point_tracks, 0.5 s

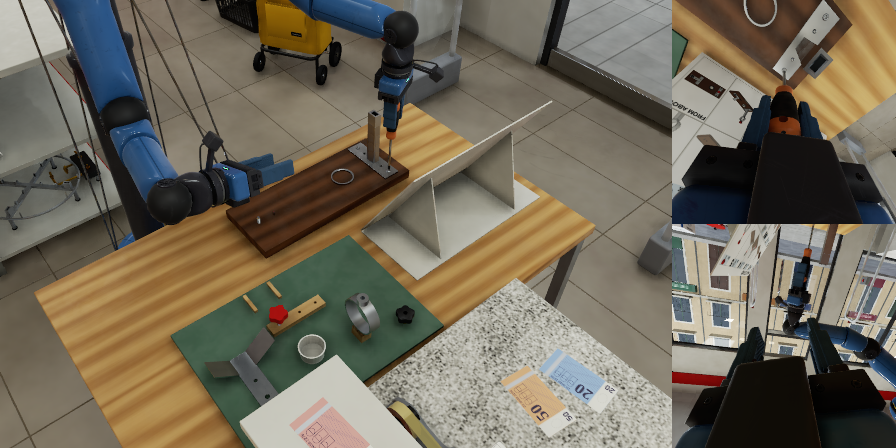R -111 -111 1179, 76 -33 55, -64 -25 73, 56. L 132 -247 1451, 0 69 72, 41 -66 63, 33. Base. Camera 1073, -1 -69 -72
0: (221.2, 182.9, 1.113)
1: (287.7, 167.9, 1.152)
2: (265.0, 160.6, 1.207)
10: (395.8, 72.0, 1.364)
11: (395.8, 110.6, 1.467)
12: (387.9, 123.1, 1.434)
base: (0.000, 0.000, 0.000)

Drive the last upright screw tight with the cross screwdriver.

0: (220.8, 182.6, 1.113)
1: (287.3, 167.6, 1.152)
2: (264.7, 160.4, 1.207)
10: (394.8, 70.6, 1.365)
11: (388.8, 113.6, 1.456)
12: (393.7, 117.9, 1.444)
base: (0.000, 0.000, -0.001)
